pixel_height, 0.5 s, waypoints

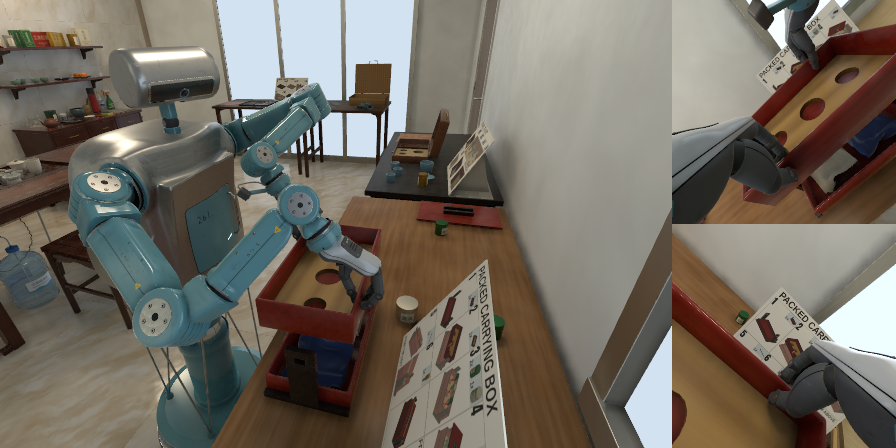R 34 434 514, 0 100 0, 96 0 -27, 2, tips 18 38 124, 22 55 125, 4 56 124. L -90 434 736, 0 100 0, -96 0 27, 2, tips 15 -38 124, 20 -55 125, 4 -55 125. Base. Camera 664, -1 47 88, 100 3 0

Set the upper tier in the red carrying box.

R355313197500502500498t501526488i498482492m501493497 L303251198500501500498t503474488i500516493m501509495
